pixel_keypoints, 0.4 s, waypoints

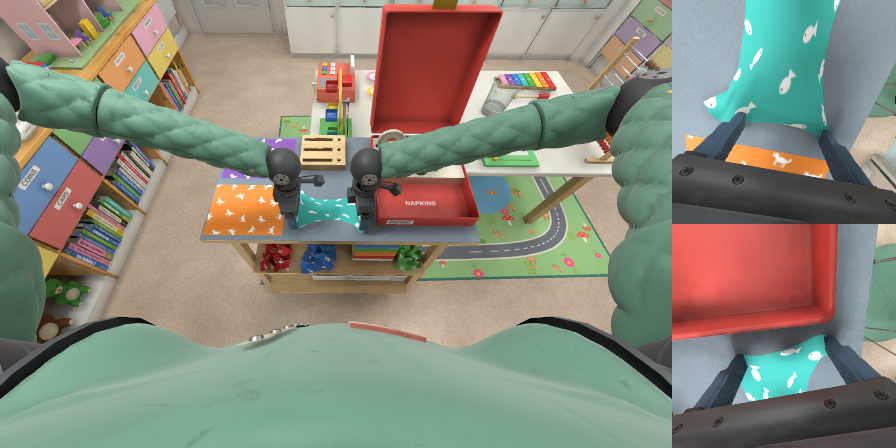R 76 -36 800, -1 49 87, 10 87 -49, 95. L -127 -36 800, 0 49 87, -1 87 -49, 90. Base. Head 0 60. Camera 1452, 0 -49 -87

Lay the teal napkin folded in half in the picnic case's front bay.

R528448509522459510528510505 L451448509455508505459460510 B500500500
